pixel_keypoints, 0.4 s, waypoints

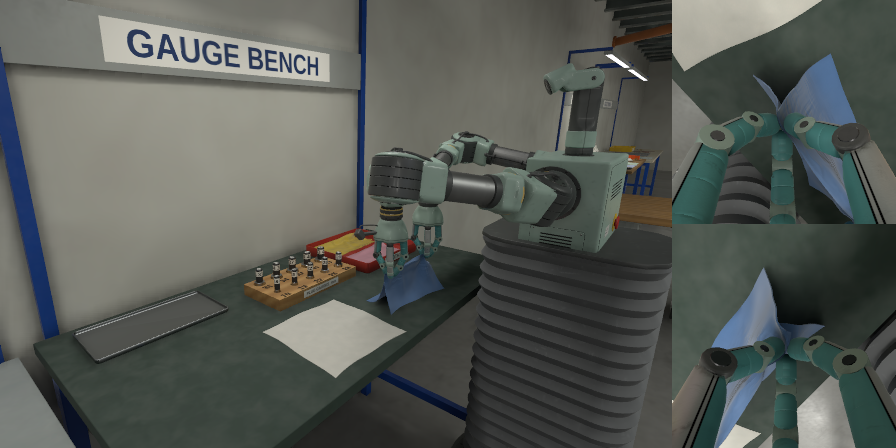R 277 87 1225, 1 97 26, 77 16 -62, 4, tips 0 -8 147, 8 7 147, -9 7 147. L 146 129 1073, 2 96 26, -77 -16 62, 5, tips 0 9 147, 8 -8 147, -9 -7 147. Base. Camera 1372, 0 -97 -26

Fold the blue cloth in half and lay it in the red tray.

R594459515591515512595516517t500506497i501497500m501496500 L559477519555539515560541520t500494496i501503500m501502500 B500500500
